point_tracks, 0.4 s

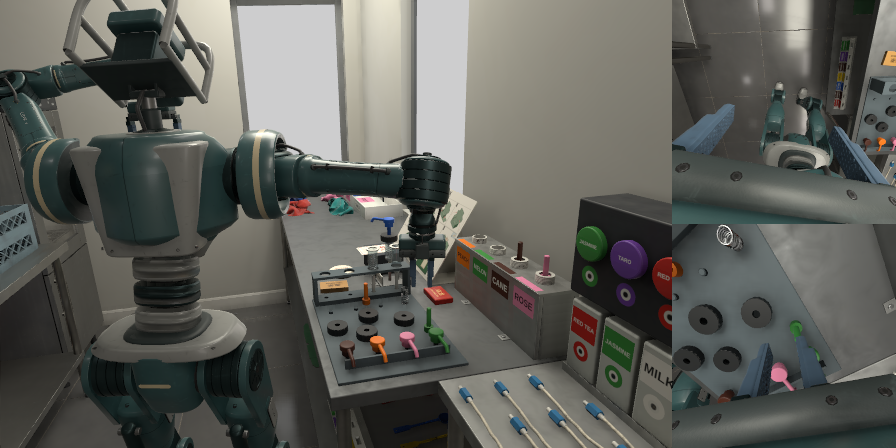R 217 146 1103, 5 96 28, 99 0 -17, 29. L -478 -205 1170, 5 96 28, 100 -3 -9, 110. Base. Camera 595, -5 -96 -28
0: (421.0, 235.6, 1.070)
1: (410.9, 280.5, 1.107)
2: (430.4, 281.0, 1.099)
10: (149.4, 100.4, 1.136)
11: (180.3, 145.8, 1.164)
12: (133.8, 147.8, 1.175)
base: (0.000, 0.000, 0.000)

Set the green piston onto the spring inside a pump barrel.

0: (428.6, 249.2, 1.053)
1: (418.2, 294.3, 1.091)
2: (438.1, 294.8, 1.082)
10: (149.4, 100.4, 1.137)
11: (180.3, 145.8, 1.164)
12: (133.8, 147.8, 1.176)
